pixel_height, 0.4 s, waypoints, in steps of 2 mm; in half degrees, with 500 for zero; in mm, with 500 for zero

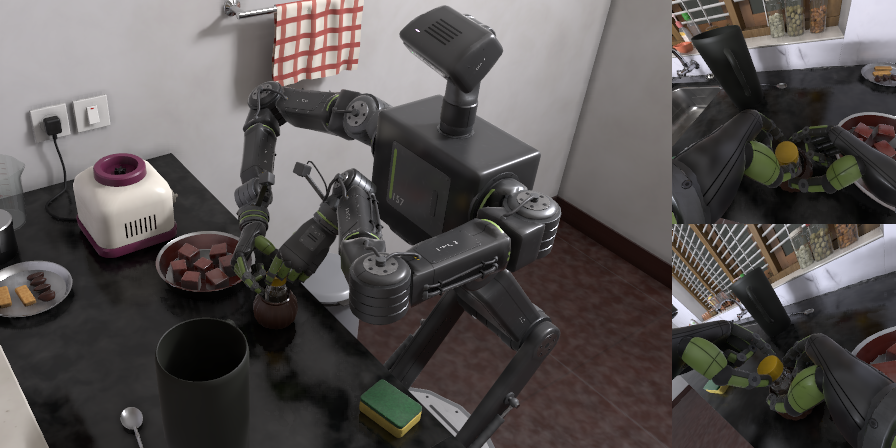R -69 932 1108, 65 40 -65, -71 -1 -71, 35, tips 15 12 125, 16 81 125, 6 44 74, -10 40 66, -21 39 59. L -60 901 1099, -40 89 21, 46 0 89, 19, tips 15 -24 124, 15 -72 125, 7 -45 63, -10 -43 56, -22 -42 51. Camera 1870, 3 58 82, 100 -6 0

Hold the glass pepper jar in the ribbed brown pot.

R272281469500500500501t500500500i500500500m500500500r500500500l500500500 L276276480500500500485t501483496i502517496m500500500r500500500l501501501
